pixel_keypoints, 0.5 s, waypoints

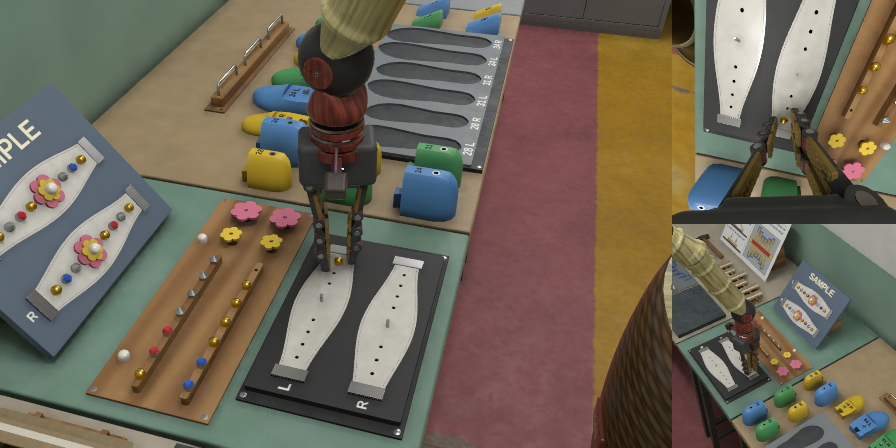R 3 34 952, 1 77 64, -100 3 -1, 21. Camera 651, 0 -79 -62

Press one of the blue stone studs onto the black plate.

R497406475
